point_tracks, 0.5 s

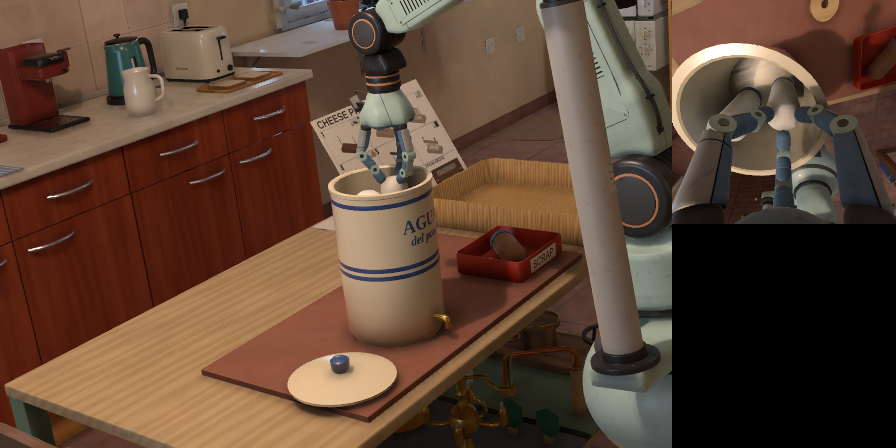R 100 -88 1830, 12 94 32, 99 -14 3, 27, tips 0 -22 147, 19 12 147, -19 10 146. Base. Camera 814, -13 -94 -32
0: (385.0, 105.3, 1.792)
1: (379.2, 174.3, 1.830)
2: (405.9, 170.5, 1.831)
3: (0.000, -0.022, 0.147)
4: (0.019, 0.012, 0.147)
5: (-0.019, 0.010, 0.146)
base: (0.000, 0.000, 0.000)

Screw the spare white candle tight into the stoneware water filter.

0: (383.6, 100.0, 1.789)
1: (374.9, 168.1, 1.836)
2: (408.1, 166.3, 1.820)
3: (0.000, -0.027, 0.147)
4: (0.024, 0.013, 0.147)
5: (-0.024, 0.013, 0.148)
